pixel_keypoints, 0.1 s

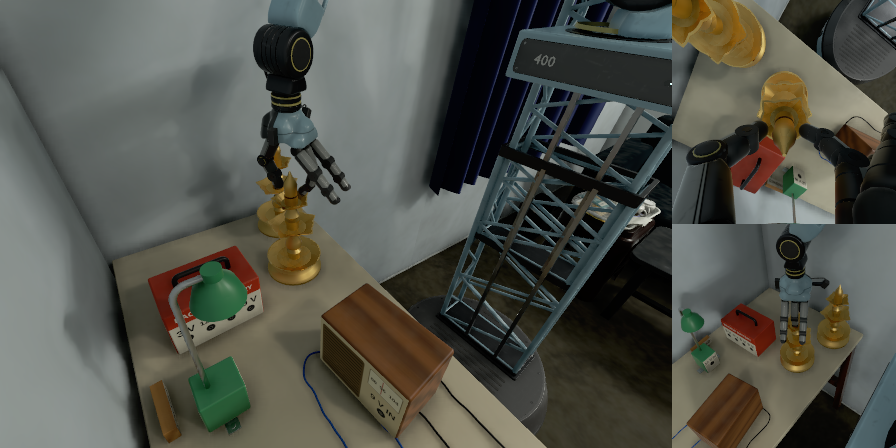R -106 -94 761, -4 79 61, 91 27 -30, 41, tips 0 -33 176, 30 125 157, 0 31 178, -30 125 157. Camera 1415, 4 -79 -61

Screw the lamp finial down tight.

R452365500443438488466439512t500504500i500500500m500495500r500500500
